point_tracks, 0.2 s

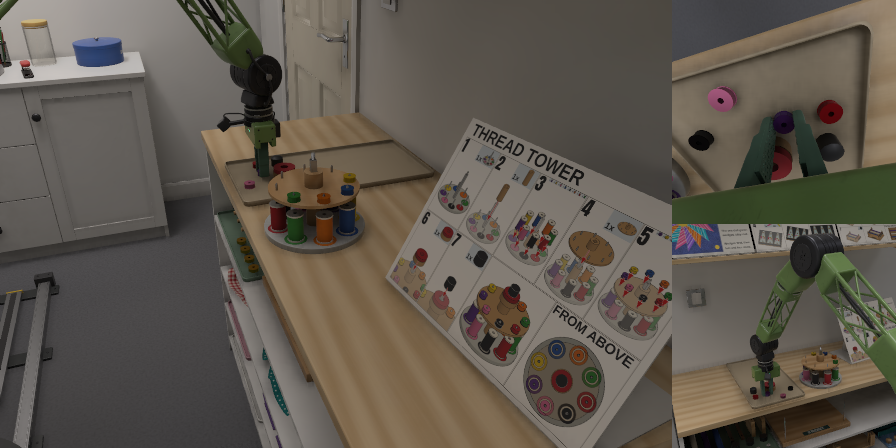R -174 -118 1342, 0 88 48, -35 -45 82, 24. Base. Camera 1369, 0 -88 -48
0: (258.6, 125.2, 1.284)
1: (264.2, 177.1, 1.324)
2: (259.8, 170.1, 1.360)
base: (0.000, 0.000, 0.000)

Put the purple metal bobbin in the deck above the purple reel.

0: (258.5, 123.5, 1.282)
1: (262.8, 173.6, 1.331)
2: (260.8, 170.4, 1.348)
